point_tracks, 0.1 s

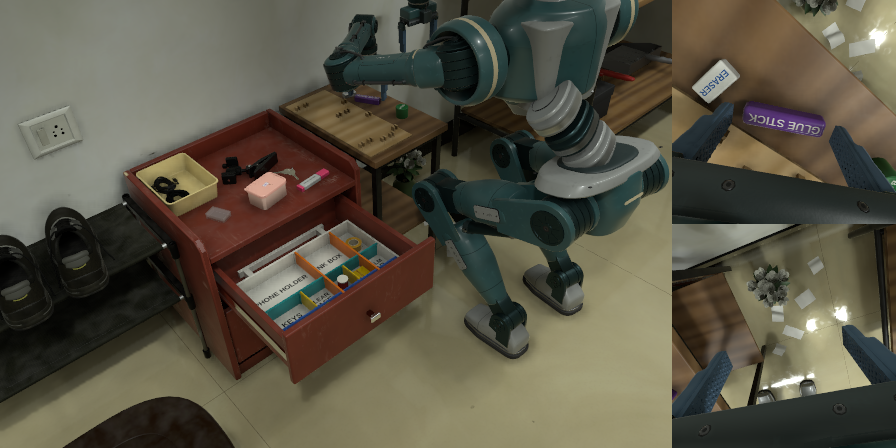R 261 -575 1910, 7 77 63, 83 -40 39, 110. L 94 -394 1814, 7 77 63, 91 22 -36, 96. Base. Camera 1386, -7 -77 -64
0: (417.4, 4.3, 1.834)
1: (400.8, 47.9, 1.885)
2: (432.6, 36.4, 1.936)
10: (364.7, 54.8, 1.738)
11: (384.2, 95.2, 1.792)
12: (348.5, 89.9, 1.835)
base: (0.000, 0.000, 0.000)

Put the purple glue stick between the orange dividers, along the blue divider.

10: (365.2, 58.8, 1.745)
11: (380.7, 98.5, 1.804)
12: (352.2, 93.8, 1.838)
